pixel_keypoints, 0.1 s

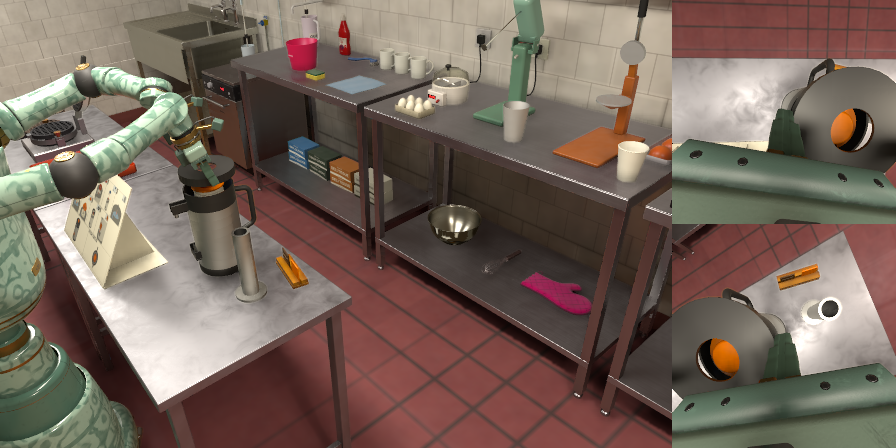R -316 -112 1405, 36 73 58, 38 46 -80, 0. L -390 -187 1537, 36 71 61, 42 46 -78, 0. Base. Camera 925, -6 -85 -52

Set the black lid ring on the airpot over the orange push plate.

R354386509377438512378445508 L340357506364412502362406506 B500500500
